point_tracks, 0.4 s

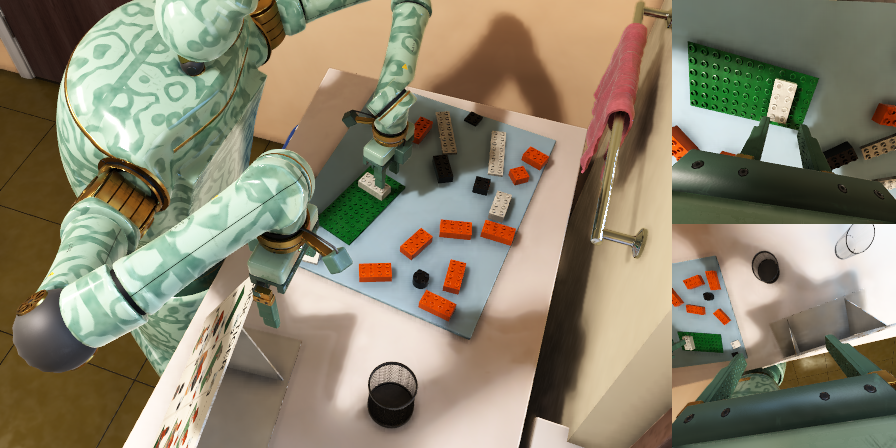R -62 81 944, 2 58 82, -38 76 -53, 110. L 106 -102 1434, 2 58 82, 62 -65 44, 40. Base. Camera 1868, -2 -58 -82
0: (282.0, 232.2, 0.846)
1: (308.7, 245.0, 0.979)
2: (269.0, 321.5, 0.910)
10: (388.6, 134.6, 1.335)
11: (394.5, 165.2, 1.447)
12: (377.7, 182.9, 1.420)
base: (0.000, 0.000, 0.000)

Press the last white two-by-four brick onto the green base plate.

0: (282.4, 232.3, 0.847)
1: (309.0, 245.1, 0.979)
2: (269.4, 321.6, 0.911)
10: (437.7, 138.0, 1.315)
11: (442.5, 162.3, 1.436)
12: (420.3, 193.4, 1.390)
